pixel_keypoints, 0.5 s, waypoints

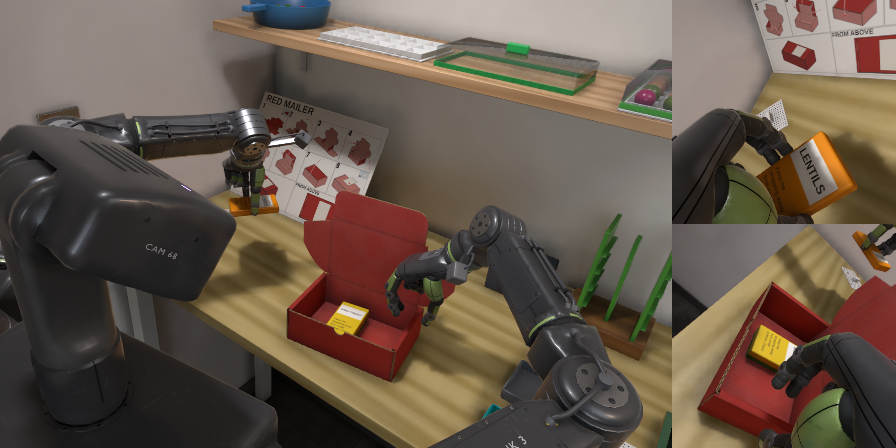R 131 153 929, -6 86 50, -84 -31 44, 36, tips 15 21 125, 24 72 125, 6 73 125, -10 40 66, -22 39 60. L -176 -48 1134, -6 86 51, 26 50 -83, 53, tips 16 -14 125, 24 -82 125, 7 -82 126, -11 -43 56, -22 -42 51. Base. Camera 715, 6 -86 -50

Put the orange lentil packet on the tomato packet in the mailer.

R581559534588652531557632533t500500500m500500500r500500500l500500500 L447476390446573398447547394t500487499i499507500m500507498r500500500l501501501 B500500500
